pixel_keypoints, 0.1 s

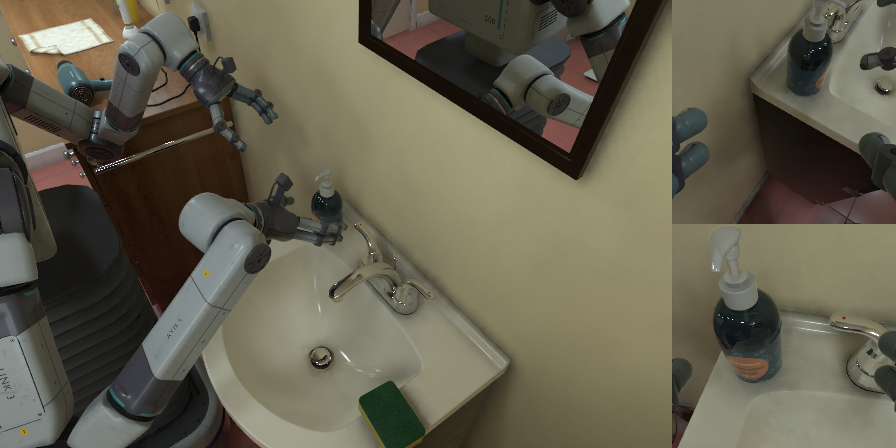R -44 -14 859, 57 -7 82, 75 46 -48, 112, tips 0 -65 146, 12 64 146, -12 64 147. L -166 -194 946, 68 69 26, -42 66 -62, 91, tips 0 55 146, 12 -54 147, -12 -54 147. Camera 735, 0 -69 -72

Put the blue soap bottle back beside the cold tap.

R427492547445458539497506544t500499500i500500500m500501500 L375291500403381498433336502t500500500i500500500m500500500
